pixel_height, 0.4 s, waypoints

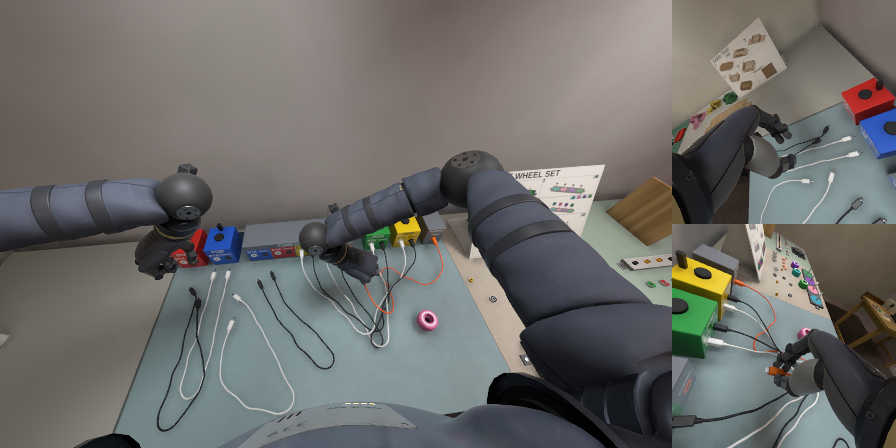R 77 581 312, 8 99 15, 97 -5 -22, 6, tips 14 35 125, 25 55 126, 7 57 126, -10 43 55, -22 42 51. L -342 435 254, -1 100 5, 96 0 29, 24, tips 15 -27 124, 23 -66 125, 6 -67 125, -10 -40 66, -21 -39 60. Base. Head -7 50. Camera 679, 0 77 64, 100 0 0

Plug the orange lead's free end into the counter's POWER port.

R354273067501488500494t503517494i497490496m499492496r500500500l500500500 L181262244500500500501t500500500i500500500m500500500r499500500l500501500 B500500500
